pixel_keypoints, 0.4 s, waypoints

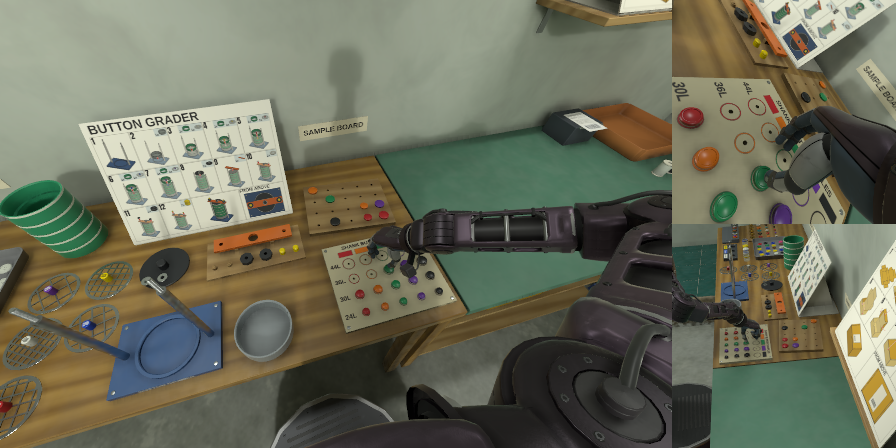R 112 84 646, 1 64 77, -70 -54 46, 33, tips 12 16 104, 20 61 105, 5 62 105, -9 34 55, -18 33 50. Base. Head -20 51. Camera 584, 0 -63 -77

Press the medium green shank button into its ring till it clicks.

R554498483554555489539537484t501502500i500500500m500501500r500500499l500500500 B500500500 E501500
